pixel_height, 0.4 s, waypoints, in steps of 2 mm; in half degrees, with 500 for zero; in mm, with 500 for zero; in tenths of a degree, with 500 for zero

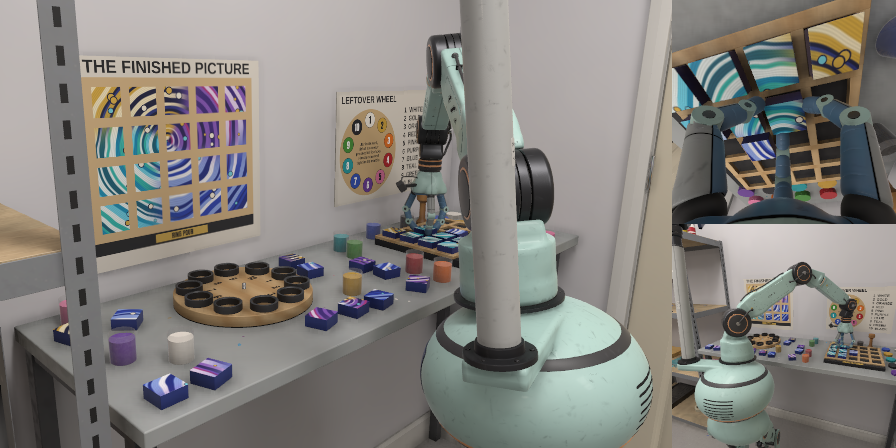R 244 396 1512, 0 100 -1, -2 1 100, 47, tips 0 -33 146, 27 16 146, -27 14 146. Base. Camera 1297, 1 25 97, 100 -2 0

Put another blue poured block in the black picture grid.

R425229446500500500486t500501500i499499499m501499500
